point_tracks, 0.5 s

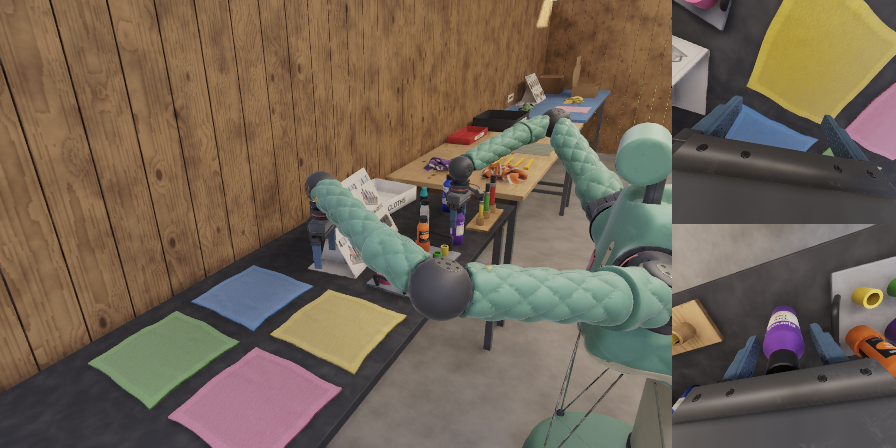R 463 -11 1703, 5 92 39, -60 34 -72, 70. L -30 90 1300, 5 92 39, -32 38 -87, 110. Base. Camera 774, -5 -92 -39
0: (458.3, 190.3, 1.656)
1: (461.2, 216.2, 1.736)
2: (451.7, 224.2, 1.671)
10: (322.0, 215.7, 1.253)
11: (316.8, 264.4, 1.244)
12: (331.8, 244.4, 1.356)
base: (0.000, 0.000, 0.000)

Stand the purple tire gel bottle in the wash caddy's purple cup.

0: (458.4, 192.3, 1.659)
1: (460.9, 218.4, 1.737)
2: (452.1, 225.9, 1.676)
10: (322.0, 215.7, 1.253)
11: (316.8, 264.3, 1.244)
12: (331.8, 244.4, 1.356)
